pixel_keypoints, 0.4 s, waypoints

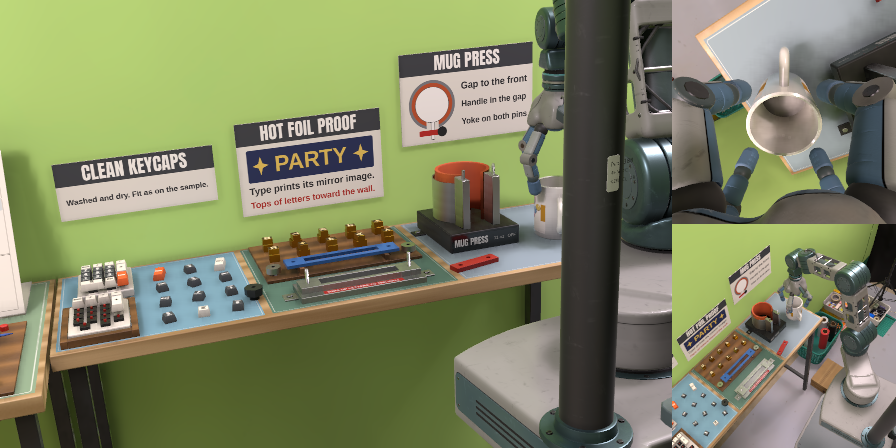R 391 -79 1438, 7 95 31, -56 -22 80, 96, tips 0 -57 158, 57 0 158, 0 57 157, -57 0 157. Camera 1351, -7 -95 -31

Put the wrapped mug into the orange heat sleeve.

R721331500742439505698424496t500509500i491500500m500490500r509500500
